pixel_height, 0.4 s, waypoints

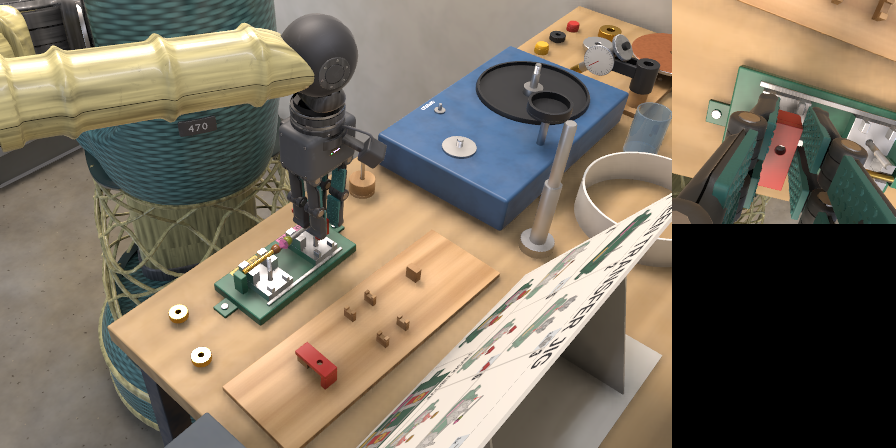R -18 609 668, -1 100 1, -68 0 -74, 19. Camera 697, 1 68 73, 100 -1 0

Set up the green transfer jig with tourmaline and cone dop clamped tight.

R318214086500500500490
